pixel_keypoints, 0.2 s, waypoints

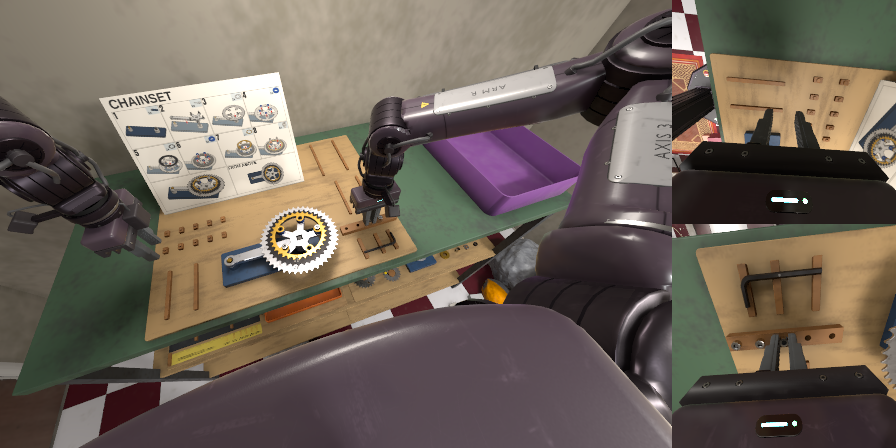R 93 -13 619, 0 57 82, -95 27 -19, 12. L -388 50 473, 0 57 82, -33 -78 54, 30. Base. Camera 1389, 0 -56 -83

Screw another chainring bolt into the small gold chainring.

R540440474537484477530488480 L268483501318520501315549501 B500500500
